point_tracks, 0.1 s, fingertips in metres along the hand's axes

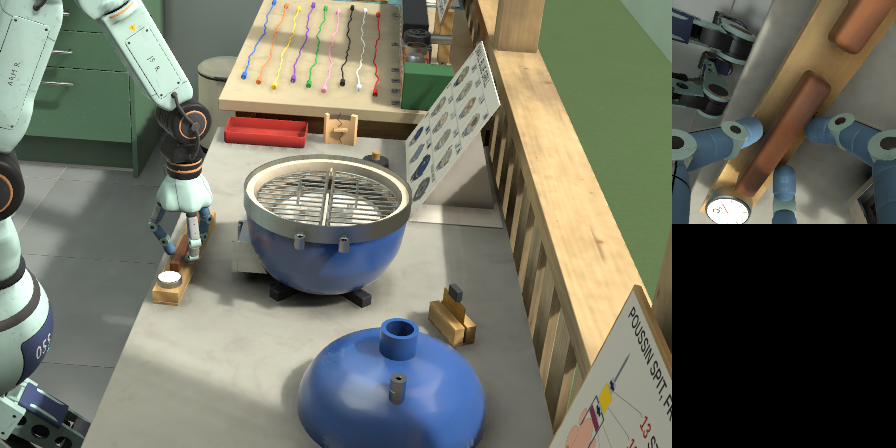R -269 45 1755, -6 89 46, 99 9 -5, 37, tips 0 -26 145, 22 13 145, -24 14 145. Base. Camera 901, 6 -89 -46
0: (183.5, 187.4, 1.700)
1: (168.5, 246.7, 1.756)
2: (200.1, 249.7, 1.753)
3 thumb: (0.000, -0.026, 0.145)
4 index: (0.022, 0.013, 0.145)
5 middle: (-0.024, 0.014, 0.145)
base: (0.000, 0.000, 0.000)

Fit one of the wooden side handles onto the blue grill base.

0: (183.6, 186.4, 1.699)
1: (178.9, 246.8, 1.754)
2: (189.9, 247.8, 1.753)
3 thumb: (0.000, 0.003, 0.130)
4 index: (-0.011, -0.006, 0.123)
5 middle: (0.010, -0.006, 0.123)
